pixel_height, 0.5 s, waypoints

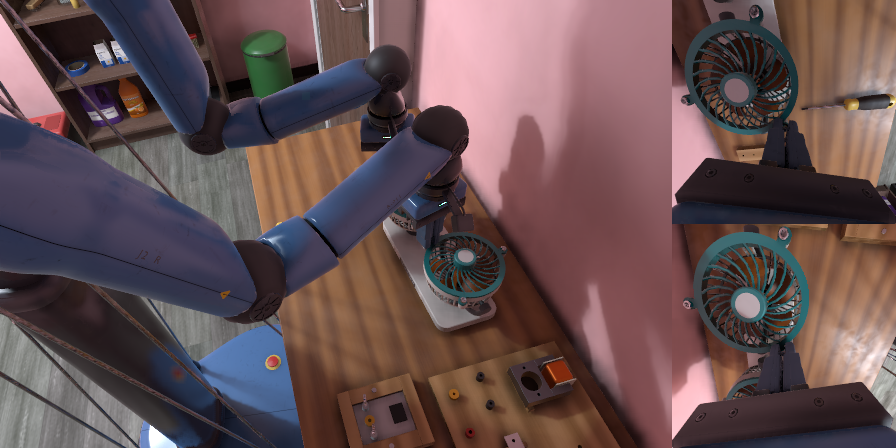R 107 624 484, 0 100 0, -87 0 -49, 7. L 50 625 651, 0 100 0, -100 0 7, 8. Base. Camera 768, -6 76 64, 100 8 0

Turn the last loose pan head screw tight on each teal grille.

R427235143501635499493 L386171142500635501492 B500500500
